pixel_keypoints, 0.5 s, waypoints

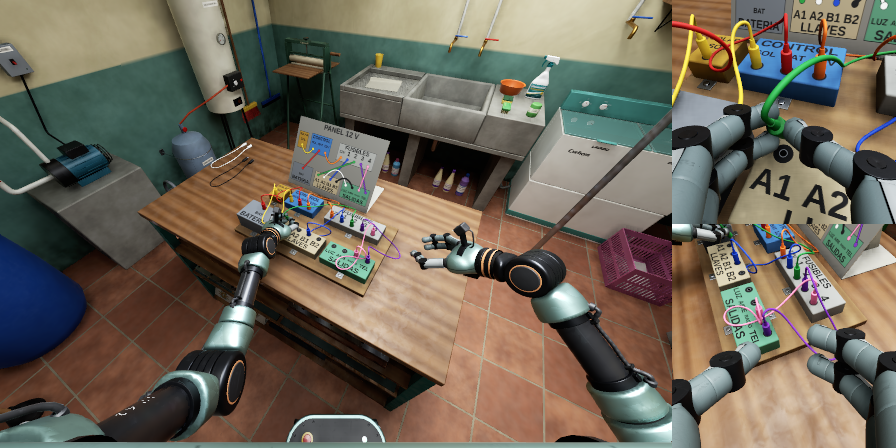R 220 64 623, -52 -9 85, 77 -48 43, 32, tips 0 -25 146, 12 24 147, -12 24 147. L -172 -17 881, 15 -35 92, 97 23 -7, 1, tips 0 8 144, 12 -12 147, -12 -11 146. Base. Head 0 48. Camera 747, 0 -67 -74

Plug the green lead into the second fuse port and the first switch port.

R631550499580543502590529497t500500500i500500500m500500500 L437500470451483474449482473t500490496i500511496m500510496 B500500500
